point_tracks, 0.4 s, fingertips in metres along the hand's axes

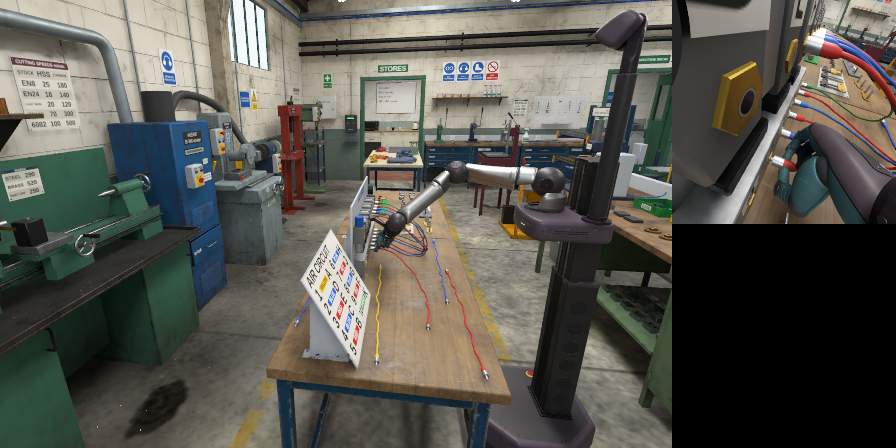R 182 127 1717, -40 85 35, 18 -31 94, 1, tips 17 36 105, 18 58 108, 7 46 62, -10 43 56, -22 42 51. Base. Camera 709, -2 -95 -31
0: (384.9, 228.5, 1.675)
1: (373.4, 250.8, 1.708)
2: (373.8, 249.1, 1.727)
3 thumb: (0.017, 0.036, 0.105)
4 index: (0.018, 0.058, 0.108)
5 middle: (0.007, 0.046, 0.062)
6 ring: (-0.010, 0.043, 0.056)
7 little: (-0.022, 0.042, 0.051)
base: (0.000, 0.000, 0.000)

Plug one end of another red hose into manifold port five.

0: (382.0, 227.7, 1.674)
1: (370.4, 250.0, 1.706)
2: (370.8, 248.4, 1.725)
3 thumb: (0.022, 0.058, 0.090)
4 index: (0.024, 0.035, 0.090)
7 little: (-0.021, 0.042, 0.051)
